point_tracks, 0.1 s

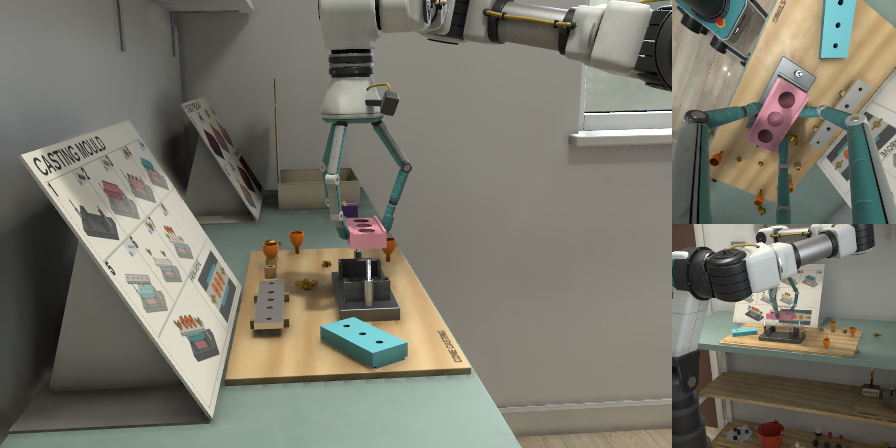R 25 3 967, 2 98 21, -100 4 -7, 56, tips 0 -41 199, 24 15 199, -29 16 199. Base. Camera 334, -2 -98 -22
0: (351.7, 138.4, 0.941)
1: (380.5, 224.2, 0.969)
2: (326.2, 226.4, 0.964)
3: (0.000, -0.041, 0.199)
4: (0.024, 0.015, 0.199)
5: (-0.029, 0.016, 0.199)
base: (0.000, 0.000, 0.000)

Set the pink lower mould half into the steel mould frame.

0: (352.7, 162.3, 0.952)
1: (375.8, 246.6, 0.980)
2: (332.7, 248.3, 0.977)
3: (0.000, -0.031, 0.198)
4: (0.021, 0.007, 0.198)
5: (-0.027, 0.010, 0.198)
